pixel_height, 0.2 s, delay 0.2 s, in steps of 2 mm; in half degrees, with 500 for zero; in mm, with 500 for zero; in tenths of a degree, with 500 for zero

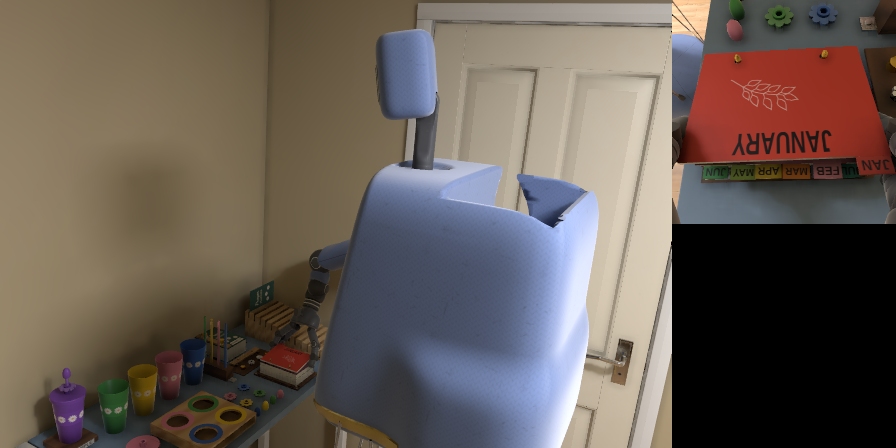R -96 980 1847, -29 79 -54, -83 8 56, 148, tips 0 -86 175, 15 76 176, -15 93 176. Base. Camera 1034, 2 26 97, 100 -6 0

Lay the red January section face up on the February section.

R292357026499500497504t500494500i500506500m500506496 B500500500
